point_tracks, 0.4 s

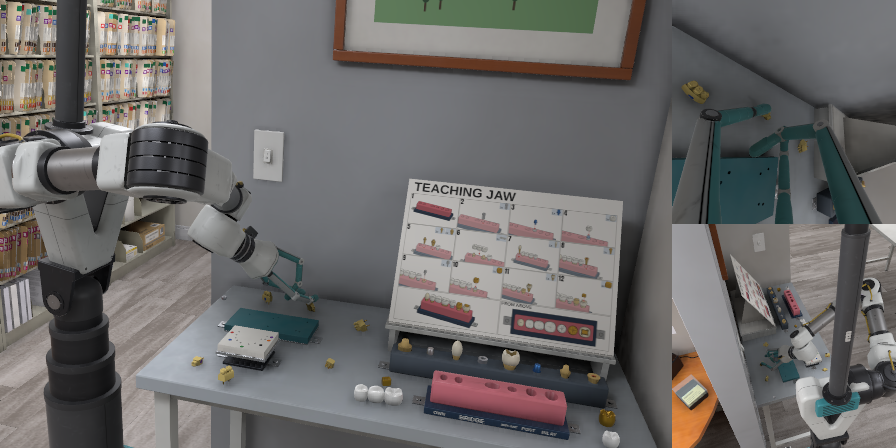R -55 147 1340, 63 46 62, 77 -24 -60, 48, tips 0 -29 199, -34 -20 146, -19 11 200. Camera 579, 6 -96 -28
0: (273.0, 266.4, 1.265)
1: (299.2, 291.2, 1.360)
2: (321.6, 286.0, 1.319)
3: (0.000, -0.029, 0.199)
4: (-0.034, -0.020, 0.146)
5: (-0.019, 0.011, 0.200)

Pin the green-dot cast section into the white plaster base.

0: (304.4, 265.1, 1.247)
1: (338.0, 296.4, 1.318)
2: (356.7, 291.2, 1.266)
5: (-0.019, 0.011, 0.199)
